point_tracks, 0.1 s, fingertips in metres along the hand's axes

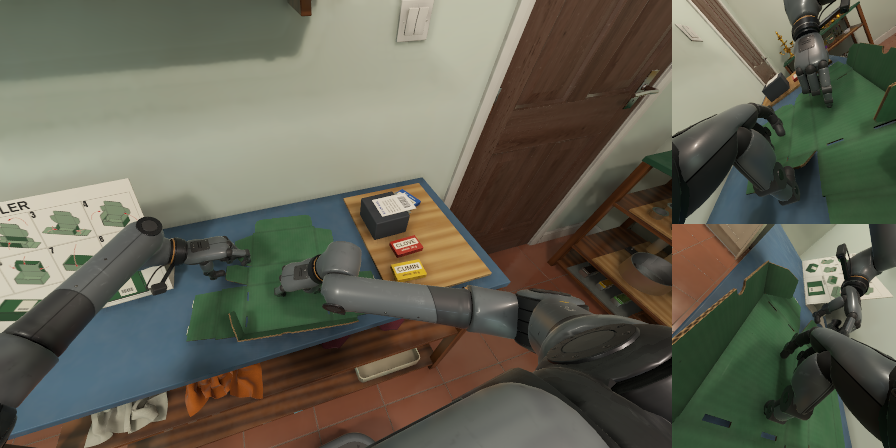R -97 173 728, -3 43 90, -100 -2 -2, 45, tips 17 4 122, 27 88 122, 6 44 75, -13 40 67. L -270 117 740, 27 55 79, -85 53 -7, 30, tips 17 -14 108, 27 -78 109, 6 -44 75, -13 -40 67. Base. Camera 1448, 0 -69 -73
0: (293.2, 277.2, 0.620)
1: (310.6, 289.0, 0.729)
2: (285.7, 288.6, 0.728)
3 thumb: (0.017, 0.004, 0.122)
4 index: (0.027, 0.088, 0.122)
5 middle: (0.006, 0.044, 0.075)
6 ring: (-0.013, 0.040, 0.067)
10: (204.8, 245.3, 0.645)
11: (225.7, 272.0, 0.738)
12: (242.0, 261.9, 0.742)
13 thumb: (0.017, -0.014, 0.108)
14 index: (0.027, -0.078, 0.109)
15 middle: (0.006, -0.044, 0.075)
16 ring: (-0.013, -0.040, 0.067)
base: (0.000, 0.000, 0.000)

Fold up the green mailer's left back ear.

0: (295.6, 280.2, 0.630)
1: (309.3, 292.1, 0.738)
2: (290.9, 291.7, 0.737)
3 thumb: (0.024, 0.008, 0.122)
4 index: (0.026, 0.083, 0.123)
10: (204.1, 245.3, 0.651)
11: (222.6, 272.9, 0.742)
12: (238.6, 263.9, 0.748)
13 thumb: (0.018, -0.016, 0.107)
14 index: (0.027, -0.078, 0.110)
base: (0.000, 0.000, -0.002)
